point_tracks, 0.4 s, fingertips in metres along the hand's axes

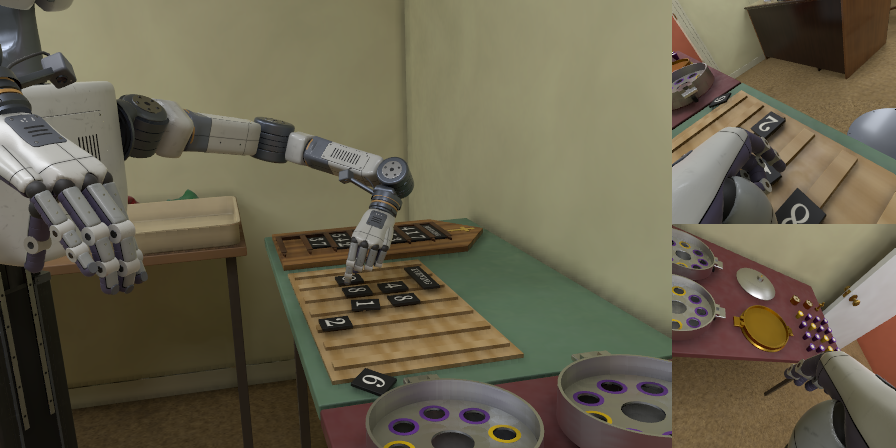R -225 37 569, 5 97 25, 90 6 -43, 96, tips 15 -12 123, 21 106 124, 4 106 125, -13 107 122, -28 104 102. L 34 101 1324, -27 92 29, 24 -22 95, 39, tips 15 -10 124, 15 -84 125, 6 -44 75, -10 -40 66, -21 -39 60. Base. Camera 488, -5 -97 -25
0: (59.1, 128.5, 0.540)
1: (34.1, 259.2, 0.594)
2: (130.6, 271.1, 0.545)
3 thumb: (0.015, -0.012, 0.123)
4 index: (0.021, 0.106, 0.124)
5 middle: (0.004, 0.106, 0.125)
6 ring: (-0.013, 0.107, 0.122)
7 little: (-0.028, 0.104, 0.102)
10: (368.5, 218.2, 1.290)
11: (354.6, 267.8, 1.352)
12: (348.5, 276.3, 1.297)
13 thumb: (0.015, -0.010, 0.124)
14 index: (0.015, -0.084, 0.125)
15 middle: (0.006, -0.044, 0.075)
16 ring: (-0.010, -0.040, 0.066)
17 little: (-0.021, -0.039, 0.060)
base: (0.000, 0.000, 0.000)

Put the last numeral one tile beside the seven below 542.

0: (59.3, 128.2, 0.540)
1: (34.3, 258.9, 0.594)
2: (130.8, 270.7, 0.545)
10: (384.3, 234.1, 1.236)
11: (364.2, 285.4, 1.293)
12: (365.5, 295.8, 1.236)
15 middle: (0.006, -0.044, 0.074)
17 little: (-0.021, -0.039, 0.059)
